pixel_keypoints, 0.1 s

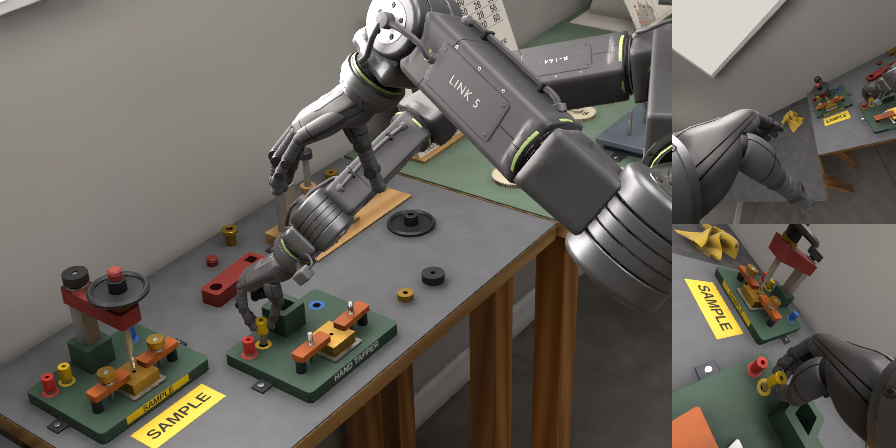R -111 145 1665, 3 88 48, -97 -10 24, 10, tips 11 27 105, 21 49 106, 6 49 106, -8 36 47, -18 35 42. L -5 -44 1155, 7 86 50, 96 7 -26, 81, tips 13 10 103, 18 -89 104, 3 -90 105, -11 -90 102, -24 -88 86. Base. Camera 1010, -7 -86 -50

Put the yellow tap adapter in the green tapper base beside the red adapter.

R421544501432648502420646500t504516495i497490496m499494497r500500500l500500500 L485273500 B500500500
